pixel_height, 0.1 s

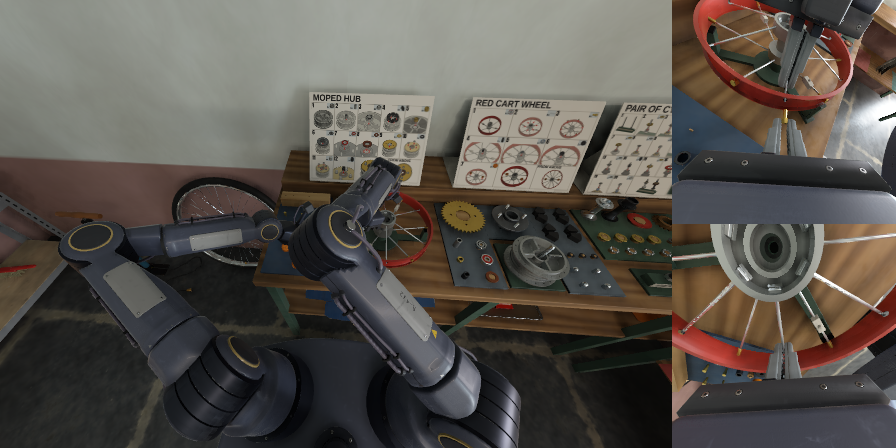R 60 599 429, -27 95 -13, 43 -1 -90, 2. L -8 614 396, 76 64 15, 38 -23 -90, 8. Base. Head 5 52. Camera 679, 0 79 62, 100 0 0

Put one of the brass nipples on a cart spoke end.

R354233081500500500498 L333244065500500500492 B500500500
